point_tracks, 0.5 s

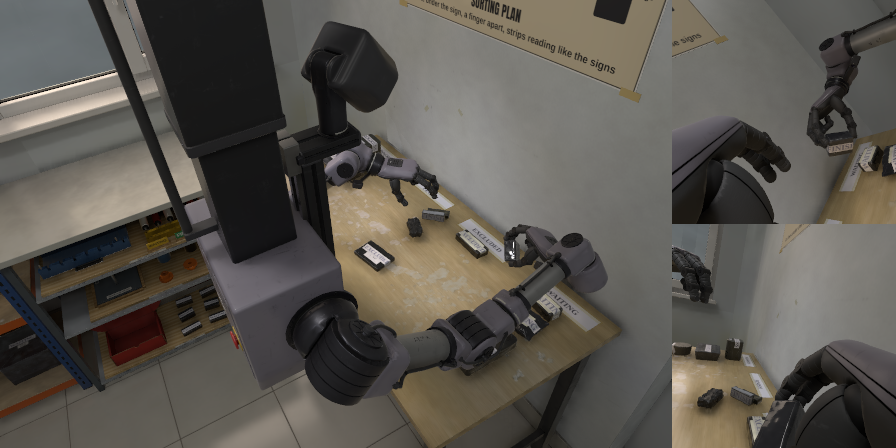R 457 69 1229, -39 33 86, 4 -93 37, 52, tips 15 13 124, 24 80 125, 5 80 125, -12 42 56, -28 39 52. L 229 -73 1299, 56 67 48, -79 26 56, 75, tips 15 -1 125, 25 -91 125, 5 -91 125, -11 -40 67, -27 -38 60. Base. Camera 1075, -9 -75 -66
0: (546.6, 235.4, 1.126)
1: (512.1, 262.8, 1.216)
2: (509.4, 236.4, 1.243)
3: (0.015, 0.013, 0.124)
4: (0.024, 0.080, 0.125)
5: (0.005, 0.080, 0.125)
6: (-0.012, 0.042, 0.056)
7: (-0.028, 0.039, 0.052)
10: (396.4, 164.3, 1.241)
11: (403.2, 201.2, 1.325)
12: (433.8, 191.1, 1.272)
13: (0.015, -0.001, 0.125)
14: (0.025, -0.091, 0.125)
15: (0.005, -0.091, 0.125)
16: (-0.011, -0.040, 0.067)
17: (-0.027, -0.038, 0.060)
base: (0.000, 0.000, 0.000)

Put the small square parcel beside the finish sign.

0: (547.7, 236.0, 1.132)
1: (497.1, 247.5, 1.201)
2: (501.3, 228.6, 1.226)
3: (0.016, 0.028, 0.122)
4: (0.023, 0.072, 0.124)
5: (0.005, 0.072, 0.124)
6: (-0.011, 0.041, 0.057)
7: (-0.027, 0.039, 0.052)
10: (402.9, 166.6, 1.216)
11: (420.9, 204.9, 1.275)
12: (444.5, 192.0, 1.221)
13: (0.015, -0.012, 0.125)
14: (0.024, -0.086, 0.126)
15: (0.005, -0.084, 0.124)
16: (-0.011, -0.040, 0.063)
17: (-0.027, -0.038, 0.057)
